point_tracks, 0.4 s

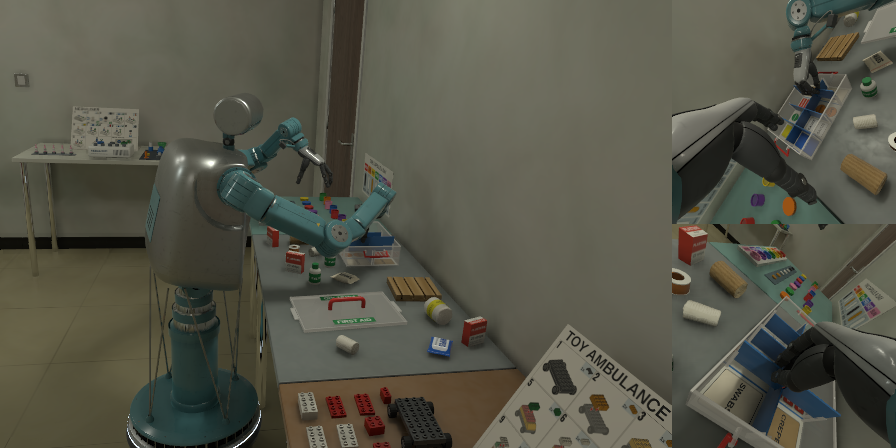R 97 53 1925, -13 94 31, -21 -33 92, 0, tips 16 41 124, 22 53 125, 4 54 125. L -87 -157 2029, -6 95 30, -98 -12 18, 96, tips 15 12 123, 21 -106 124, 4 -106 125. Base. Camera 1482, 7 -95 -30
0: (366.7, 205.9, 1.888)
1: (362.6, 238.5, 1.916)
2: (361.2, 236.6, 1.935)
3: (0.016, 0.041, 0.124)
4: (0.022, 0.053, 0.125)
5: (0.004, 0.054, 0.125)
10: (313.8, 150.5, 1.993)
11: (297.6, 180.2, 2.039)
12: (327.1, 183.3, 2.019)
13: (0.015, 0.012, 0.123)
14: (0.021, -0.106, 0.124)
15: (0.004, -0.106, 0.125)
base: (0.000, 0.000, 0.000)

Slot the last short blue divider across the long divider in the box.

0: (366.5, 208.6, 1.891)
1: (362.4, 241.1, 1.919)
2: (361.0, 239.1, 1.938)
3: (0.018, 0.062, 0.115)
4: (0.020, 0.040, 0.119)
5: (0.005, 0.047, 0.121)
10: (313.9, 150.4, 1.993)
11: (297.6, 180.1, 2.039)
12: (327.2, 183.3, 2.019)
